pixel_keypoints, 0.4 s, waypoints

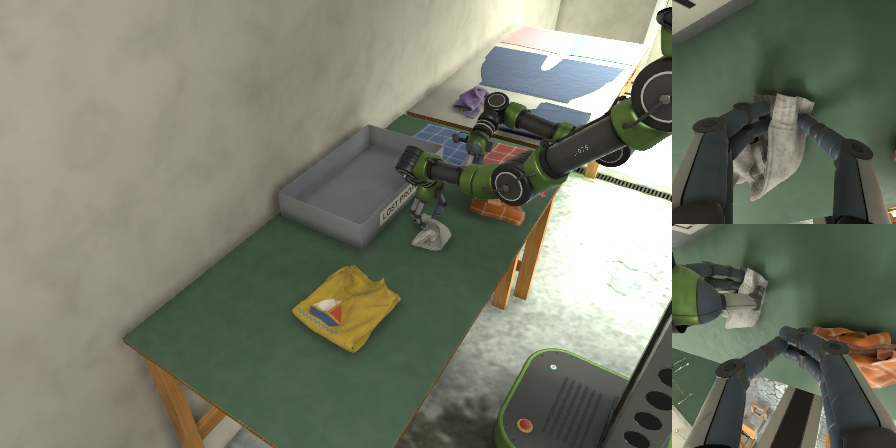R 393 -130 1569, -22 93 29, 55 -13 82, 0, tips 0 -5 145, 12 4 146, -12 5 146. L 280 -15 1584, 4 78 62, 89 -31 34, 29, tips 0 24 146, 12 -23 146, -12 -22 147. Base. Camera 1004, -4 -78 -62

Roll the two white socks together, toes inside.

R640377500t500502499i500497499m500499500 L593445501596490500585496502t500493500i500506500m500506500
